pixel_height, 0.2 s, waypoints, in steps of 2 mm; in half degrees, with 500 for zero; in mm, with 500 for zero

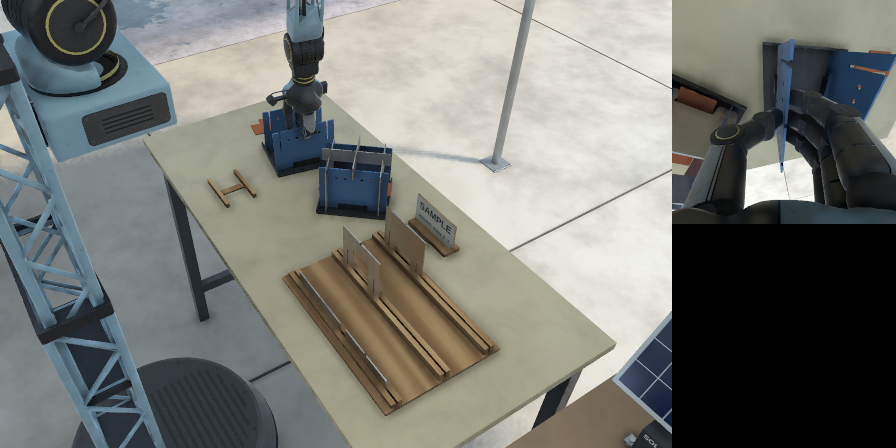R -91 965 1449, -4 98 17, -37 -17 91, 0, tips 0 -12 175, 30 9 177, 0 9 177, -30 8 178. Camera 1940, 0 67 74, 100 0 0

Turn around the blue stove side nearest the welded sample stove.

R304129487500500503500t500522489i500488495m500487494r500487494
